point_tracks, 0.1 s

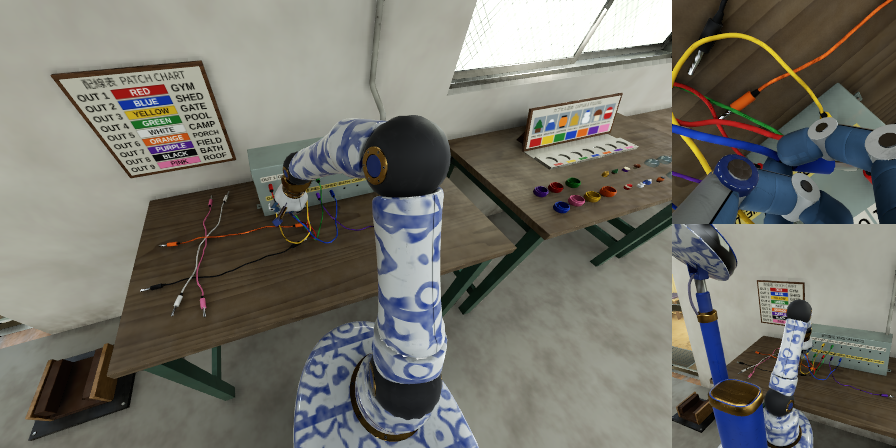R -154 -41 788, -29 34 90, -60 -80 11, 14, tips 0 28 101, 8 0 130, -8 0 130. Base. Camera 705, 0 -66 -75
0: (291.3, 193.2, 0.681)
1: (289.5, 214.3, 0.787)
2: (283.4, 205.8, 0.790)
3: (0.000, 0.028, 0.101)
4: (0.008, 0.000, 0.130)
5: (-0.008, 0.000, 0.130)
base: (0.000, 0.000, 0.000)

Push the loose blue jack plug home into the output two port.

0: (289.3, 188.5, 0.688)
1: (290.0, 208.4, 0.796)
2: (287.5, 203.1, 0.801)
4: (-0.005, 0.000, 0.121)
5: (0.005, -0.001, 0.121)
